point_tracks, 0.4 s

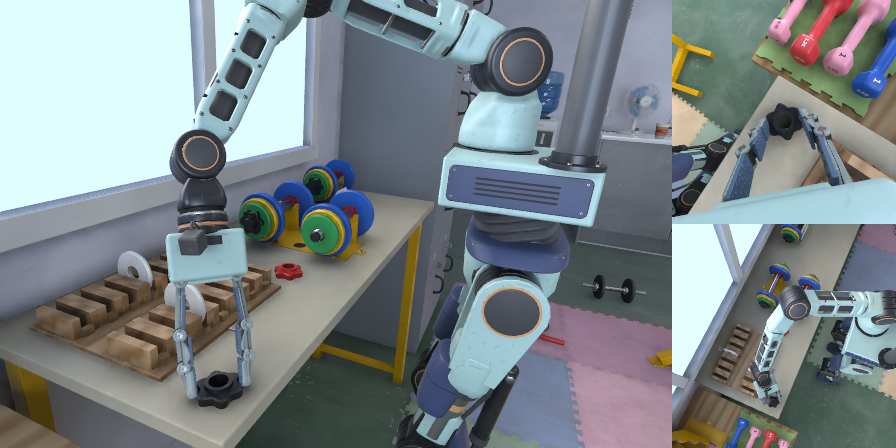R -152 192 539, 12 99 -7, -92 8 -39, 53. Base. Camera 377, 5 -95 -31
0: (207.8, 278.7, 0.547)
1: (244.9, 365.9, 0.554)
2: (186.9, 378.3, 0.525)
base: (0.000, 0.000, 0.000)

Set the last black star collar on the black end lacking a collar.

0: (207.5, 263.0, 0.543)
1: (239.1, 351.8, 0.547)
2: (194.6, 361.0, 0.526)
